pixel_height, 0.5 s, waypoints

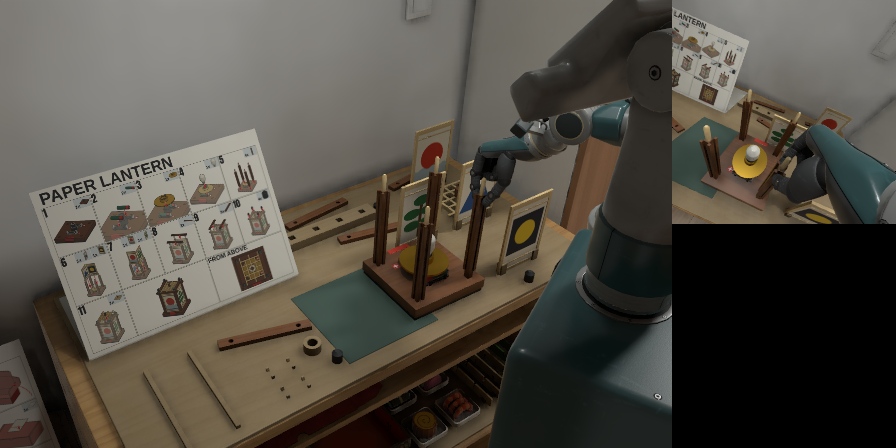R 263 658 1013, -26 96 -14, -53 -1 85, 4, tips 15 33 125, 15 60 125, 7 45 63, -10 43 56, -22 42 51. Base. Camera 881, 0 58 82, 100 0 0

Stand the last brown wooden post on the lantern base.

R480200211500500500496t501511497i502489496m500500501r500500500l500500500
